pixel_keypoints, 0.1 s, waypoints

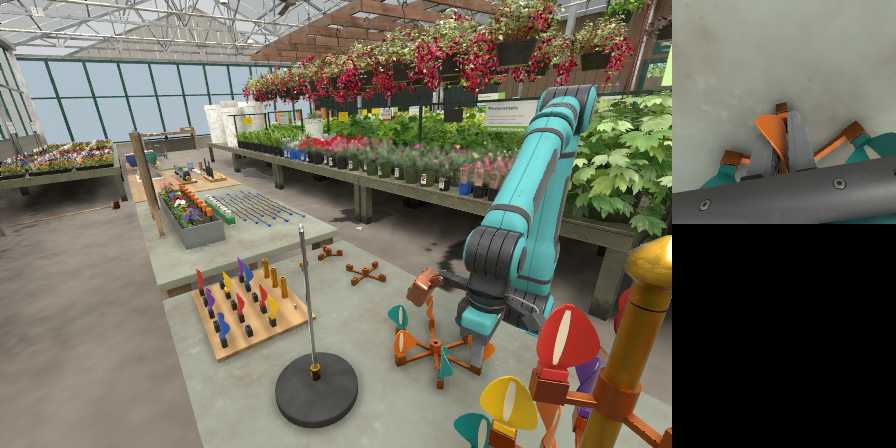R 279 263 602, 2 95 32, -66 25 -71, 9. Base. Camera 509, -5 -94 -35

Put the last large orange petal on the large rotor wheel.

R647620500641694495638702506 B500500500
